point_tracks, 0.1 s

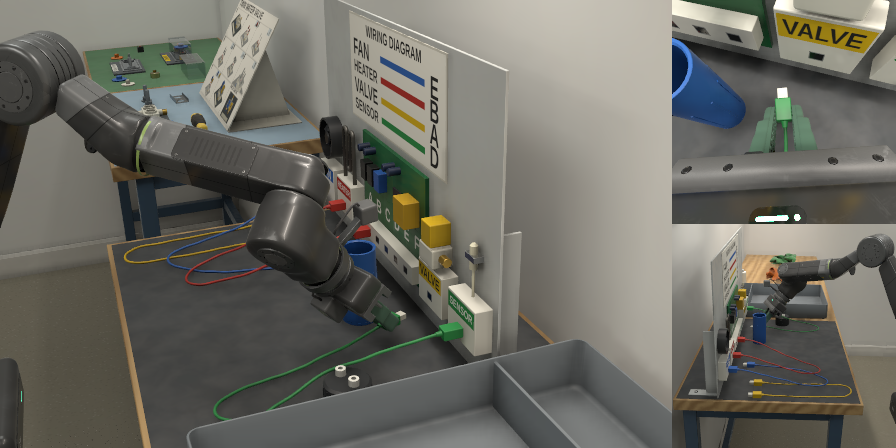R 62 125 1149, 55 51 66, 62 28 -73, 17. Base. Camera 1470, -5 -92 -39
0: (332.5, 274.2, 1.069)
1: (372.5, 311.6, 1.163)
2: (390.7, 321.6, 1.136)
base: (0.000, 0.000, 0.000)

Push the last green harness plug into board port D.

0: (311.7, 254.0, 1.045)
1: (359.2, 296.7, 1.130)
2: (368.8, 302.1, 1.116)
base: (0.000, 0.000, 0.001)
